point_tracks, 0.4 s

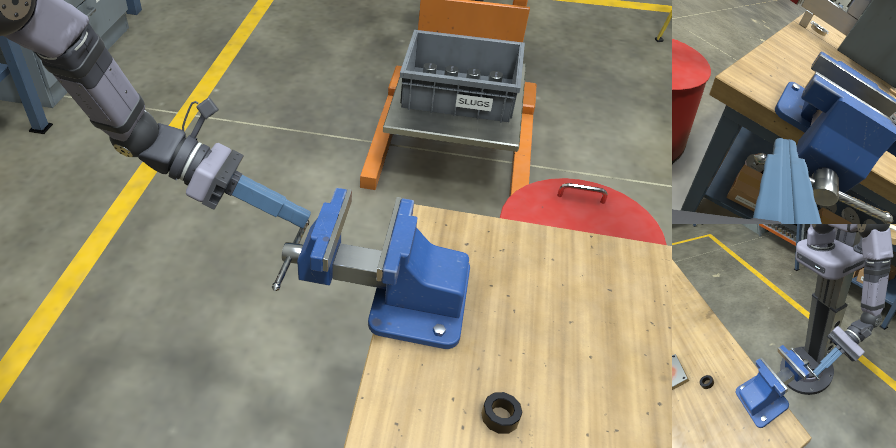R -54 -11 1023, 88 45 14, -6 40 -91, 0. Camera 770, 0 -72 -70
0: (227.8, 179.8, 1.006)
1: (300.0, 213.3, 1.032)
2: (298.6, 218.5, 1.014)

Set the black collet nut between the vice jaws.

0: (208.6, 166.8, 0.935)
1: (282.0, 204.6, 0.982)
2: (282.7, 209.9, 0.964)
